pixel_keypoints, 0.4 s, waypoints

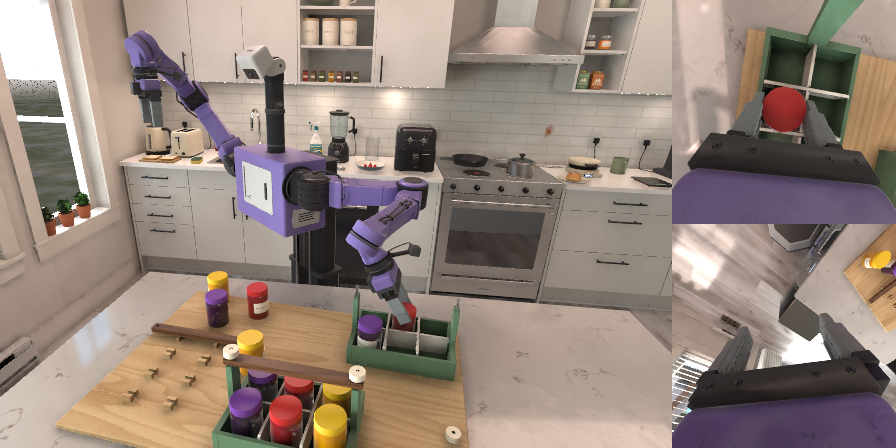R -571 -321 1240, -2 93 36, 63 29 -71, 94. L 167 212 971, 47 86 22, -22 35 -91, 54. Base. Camera 1564, 2 -93 -36

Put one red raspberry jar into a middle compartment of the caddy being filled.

R311284500 L546568502566644495568614509 B500500500
